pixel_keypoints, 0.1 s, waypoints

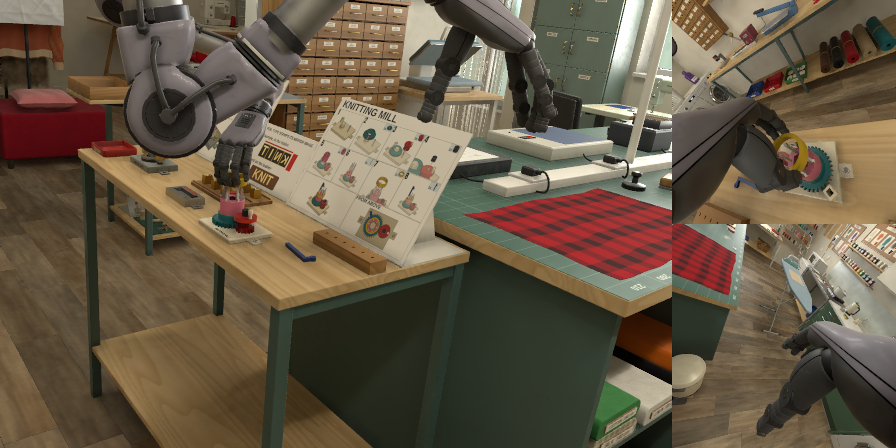R 157 -120 701, -8 94 34, 99 3 15, 96, tips 15 -12 123, 26 105 124, 5 106 125, -16 106 122, -40 102 103. L -220 -104 1354, -10 93 35, 38 -29 88, 53, tips 15 -13 124, 24 -80 125, 5 -81 125, -13 -75 122, -34 -75 109. Base. Camera 496, 9 -94 -33

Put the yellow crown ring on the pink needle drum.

R660166501590331501689342502t500500500i500500500r500500500 L399350503403429498390438507t501489499i499507499m500505499r500500500l500500500 B500500500
